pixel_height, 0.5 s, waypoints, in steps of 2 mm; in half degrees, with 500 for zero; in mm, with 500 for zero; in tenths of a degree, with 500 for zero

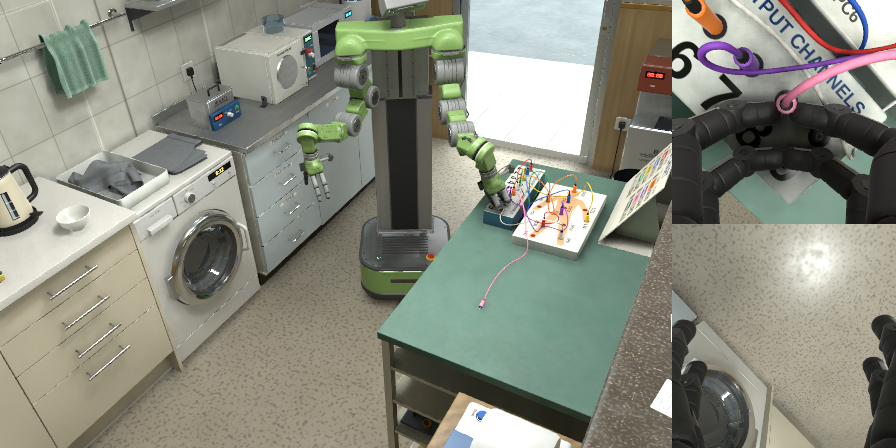R -197 1293 2098, 3 100 2, 39 0 -92, 126, tips 18 -74 147, 18 74 147, -18 74 147, -18 -74 147. L 483 1247 1816, 34 94 7, 20 0 -98, 5, tips 18 11 130, 18 -10 130, -18 -6 129, -18 6 129. Base. Camera 2111, -5 57 82, 100 9 0

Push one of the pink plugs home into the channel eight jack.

R316188409500500500500t500500500i500500500m500500500r500500500 L500204433500499501495t500494496i500510495m500509495r500491495 B500500500
